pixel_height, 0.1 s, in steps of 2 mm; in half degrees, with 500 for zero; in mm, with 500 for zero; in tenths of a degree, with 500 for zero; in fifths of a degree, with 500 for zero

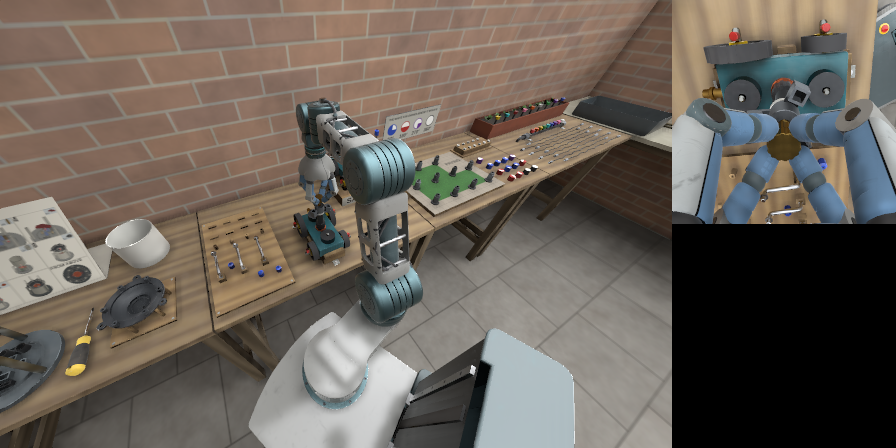R -58 485 587, 0 100 0, -39 0 -92, 20, tips 0 -20 154, 20 0 155, 0 19 154, -19 0 155. Base. Head -54 46. Camera 1560, 0 72 69, 100 0 0

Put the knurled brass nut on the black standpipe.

R318197536500500500485t500526483i458500464m500459465r541500465 B500500500
